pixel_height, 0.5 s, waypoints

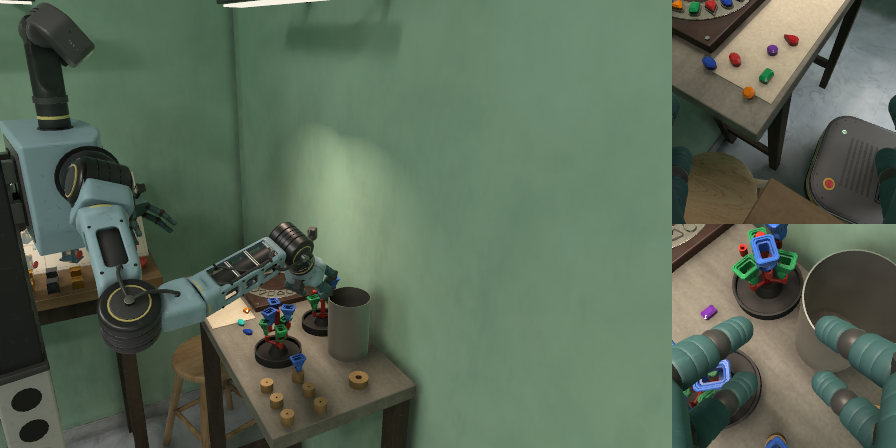R -38 539 1021, 18 73 65, 96 0 -27, 33, tips 19 -25 131, 19 25 131, -19 25 131, -19 -25 131. L -548 584 1445, 68 59 -44, -51 -5 -86, 112, tips 19 66 131, 19 -66 131, -19 -66 131, -19 66 131. Base. Camera 741, 1 36 93, 100 -2 0

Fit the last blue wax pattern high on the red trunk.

R291349086495560503501t500500500i500500500m500500500r500500500 L153230157500500500500 B500500500
